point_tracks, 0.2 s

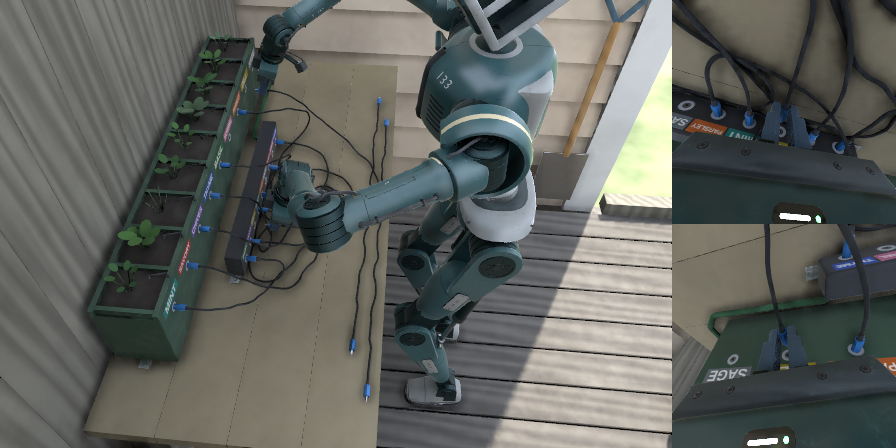R -204 -383 1646, -28 51 81, -10 83 -55, 11. L -150 -2 1455, -29 51 81, -10 83 -56, 11. Base. Camera 1961, -1 -65 -76
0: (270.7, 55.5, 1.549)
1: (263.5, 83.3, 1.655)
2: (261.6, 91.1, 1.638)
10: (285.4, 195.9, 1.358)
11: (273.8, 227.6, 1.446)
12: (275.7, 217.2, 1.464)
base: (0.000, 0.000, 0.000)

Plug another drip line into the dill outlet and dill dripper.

0: (270.1, 55.4, 1.549)
1: (262.6, 84.5, 1.652)
2: (261.4, 89.6, 1.641)
10: (284.8, 196.1, 1.357)
11: (273.5, 225.9, 1.449)
12: (274.7, 219.3, 1.460)
